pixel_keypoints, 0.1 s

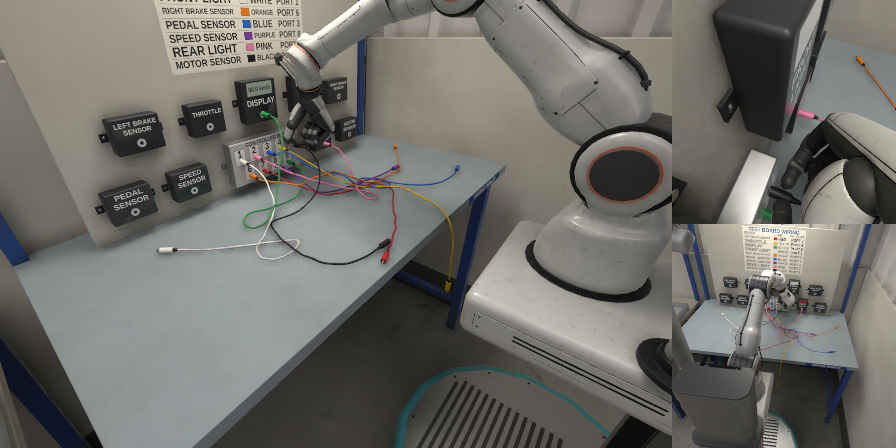R -129 -241 1033, -50 74 44, 61 -6 79, 5, tips 24 47 154, 25 84 156, 9 63 91, -14 60 81, -31 59 73. Base. Camera 422, -2 -86 -52

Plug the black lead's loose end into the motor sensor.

R476334500455384497462385504t501498501i499504500m500498510r500498508l501497508 B500500500
